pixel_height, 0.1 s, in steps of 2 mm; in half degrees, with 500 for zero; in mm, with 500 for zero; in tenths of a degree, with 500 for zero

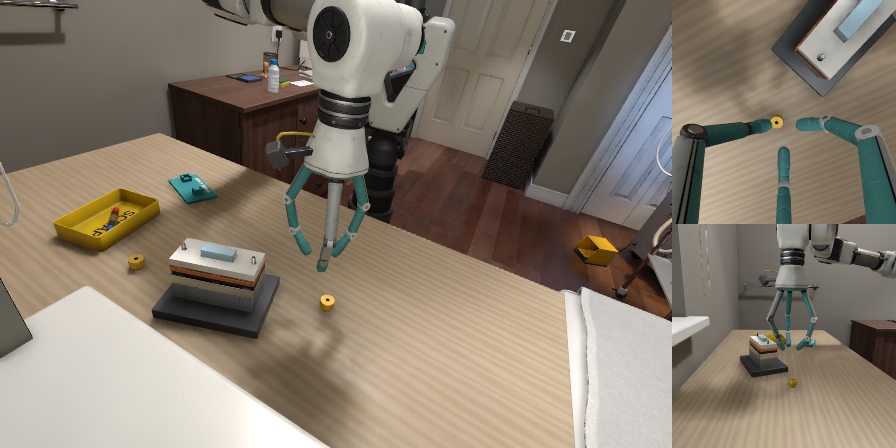R 23 323 397, 0 100 1, -6 -1 100, 34, tips 0 -23 198, 20 12 198, -20 11 198. Base. Camera 1214, 8 55 83, 99 -14 0

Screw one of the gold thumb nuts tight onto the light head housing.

R330274427500491499485t500509498i488494497m511494497 B500500500
